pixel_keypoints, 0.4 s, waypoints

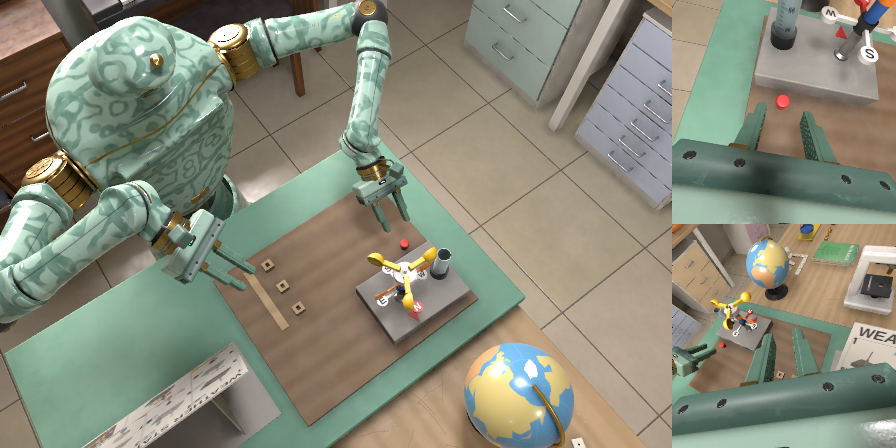R -155 88 909, 77 54 34, -40 82 -40, 22. L 137 -6 1257, 41 85 33, -85 49 -21, 42. Camera 1201, -4 -45 -89

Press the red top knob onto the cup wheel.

R345521500413562500401594500 L539432504548509504570490504
